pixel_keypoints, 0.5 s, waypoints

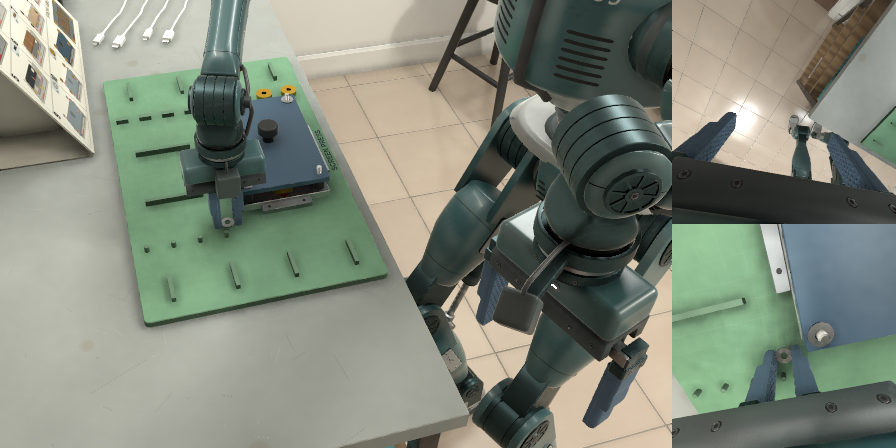R -159 -10 1178, -3 71 70, 96 -18 23, 19. L 166 107 648, -3 72 70, -58 -58 57, 110. Base. Camera 842, 3 -72 -70

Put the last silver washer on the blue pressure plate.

R385345464383448468397444465
